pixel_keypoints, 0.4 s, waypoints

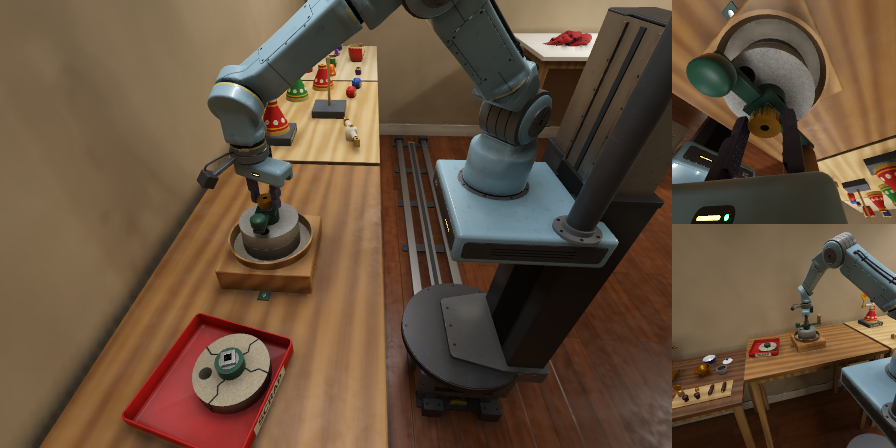R -154 -54 687, 1 77 64, -88 -30 37, 39. Base. Camera 557, -2 -77 -64

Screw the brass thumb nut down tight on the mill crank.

R409380477434459510405472448 B500501500
